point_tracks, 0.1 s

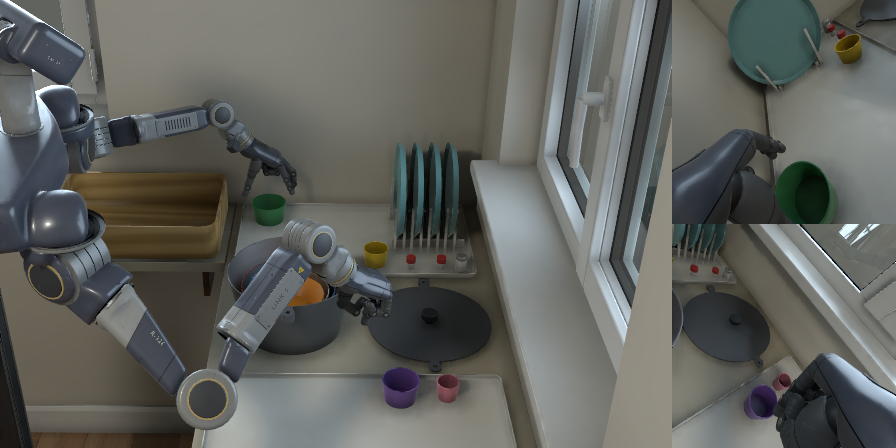R 51 172 1684, -1 86 51, 91 -21 37, 0, tips 21 44 80, 17 48 125, 6 44 74, -10 40 66, -22 39 60. L -166 -83 2315, -1 86 51, -99 8 -15, 96, tips 15 10 124, 24 -104 125, 6 -104 125, -10 -40 66, -22 -39 59. Base. Camera 1206, 1 -86 -51
0: (365.3, 263.1, 1.623)
1: (358.7, 320.3, 1.681)
2: (368.6, 317.5, 1.688)
3: (0.021, 0.044, 0.080)
4: (0.017, 0.048, 0.125)
5: (0.006, 0.044, 0.074)
6: (-0.010, 0.040, 0.066)
7: (-0.022, 0.039, 0.060)
10: (266.3, 145.3, 2.254)
11: (244.1, 190.9, 2.306)
12: (291.0, 187.4, 2.324)
13: (0.015, 0.010, 0.124)
14: (0.024, -0.104, 0.125)
15: (0.006, -0.104, 0.125)
16: (-0.010, -0.040, 0.066)
17: (-0.022, -0.039, 0.059)
base: (0.000, 0.000, 0.000)

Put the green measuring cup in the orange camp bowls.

0: (372.9, 277.3, 1.586)
1: (365.9, 335.4, 1.644)
2: (376.1, 332.5, 1.651)
4: (0.017, 0.048, 0.124)
5: (0.006, 0.043, 0.074)
7: (-0.022, 0.038, 0.060)
10: (266.3, 145.5, 2.254)
11: (244.1, 191.1, 2.307)
12: (291.0, 187.6, 2.324)
